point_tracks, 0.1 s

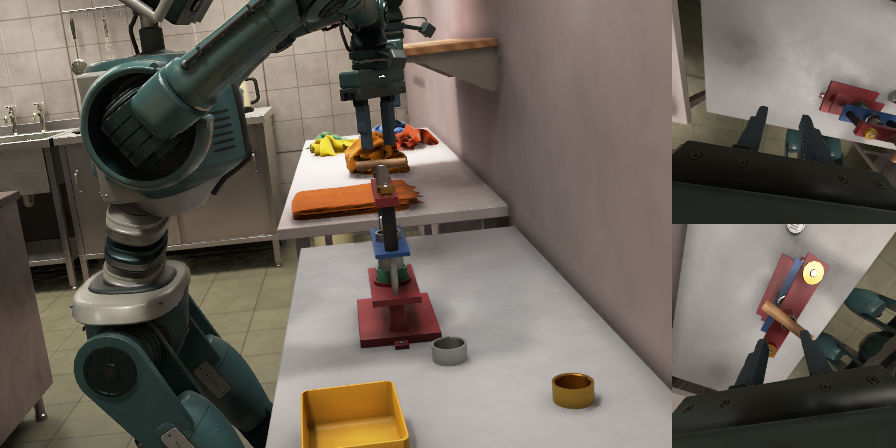R 72 -143 1350, 11 97 21, -75 22 -63, 42. L 118 -252 1612, 11 97 22, 1 22 -97, 42. Base. Camera 496, -11 -97 -22
0: (370.2, 67.8, 1.324)
1: (390.0, 136.3, 1.369)
2: (363.9, 142.0, 1.330)
10: (387.6, 39.1, 1.585)
11: (394.3, 100.4, 1.582)
12: (391.9, 98.2, 1.642)
base: (0.000, 0.000, 0.000)

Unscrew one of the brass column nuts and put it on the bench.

0: (370.3, 67.2, 1.333)
1: (394.4, 135.5, 1.366)
2: (360.1, 140.5, 1.352)
10: (387.6, 39.3, 1.585)
11: (394.3, 100.5, 1.582)
12: (391.9, 98.3, 1.642)
